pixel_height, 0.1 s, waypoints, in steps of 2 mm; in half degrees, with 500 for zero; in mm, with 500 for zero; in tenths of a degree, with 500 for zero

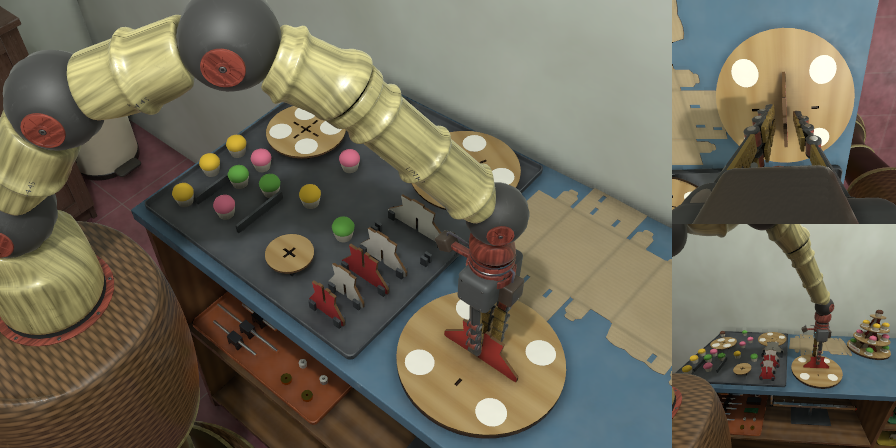R 161 1025 680, 1 100 -1, -67 0 -74, 30. Base. Camera 1899, -5 74 67, 100 7 0

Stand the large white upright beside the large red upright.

R480302467 B500500500
